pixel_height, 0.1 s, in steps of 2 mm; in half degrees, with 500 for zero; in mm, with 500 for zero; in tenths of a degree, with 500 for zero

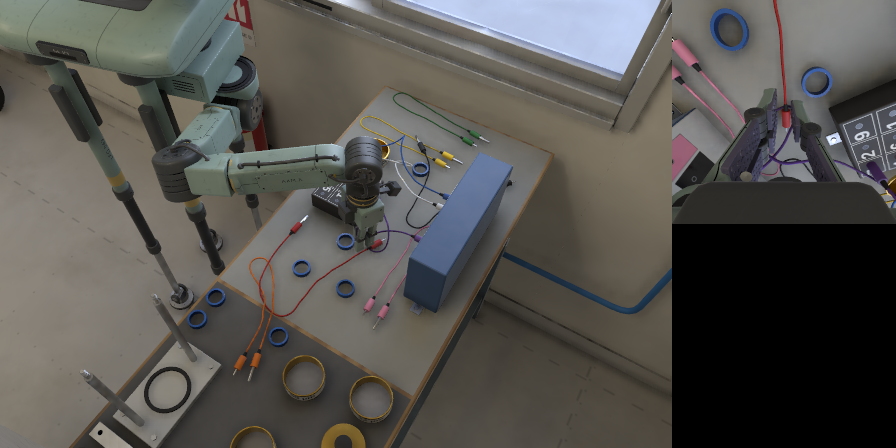R 28 995 658, -1 100 0, -48 0 88, 15. Base. Camera 1963, -2 82 57, 100 3 0

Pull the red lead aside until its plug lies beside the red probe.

R360242473501500499500 B500500500
